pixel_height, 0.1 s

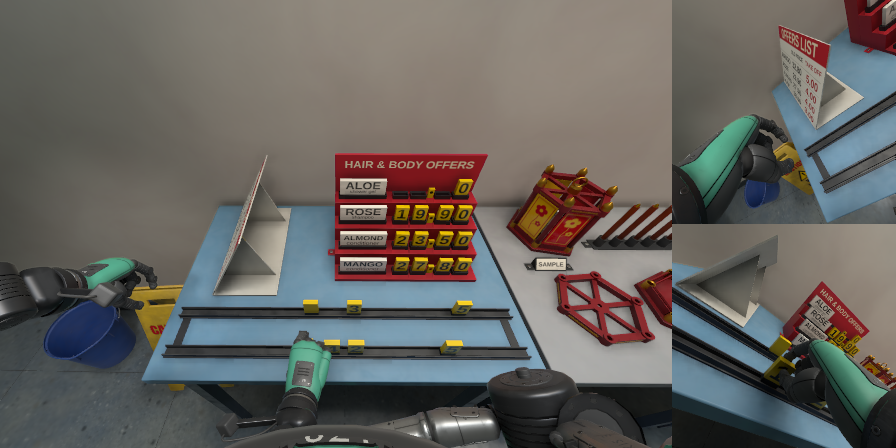R -63 626 211, 5 90 44, 10 -44 89, 0, tips 19 58 116, 22 78 126, 5 36 72, -10 40 66, -22 39 59. L -378 482 263, 0 100 0, 0 0 -100, 5, tips 15 -39 124, 21 -82 125, 6 -37 72, -10 -40 66, -22 -39 60. Base. Head 0 46. Camera 669, 0 72 69, 100 0 0

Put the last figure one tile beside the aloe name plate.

R306353044500500500500t502512491i499492499m500499500r500500500l500500500 L139298186500500500499t500499499i500500500m500500500r500499499l500500500 B500500500
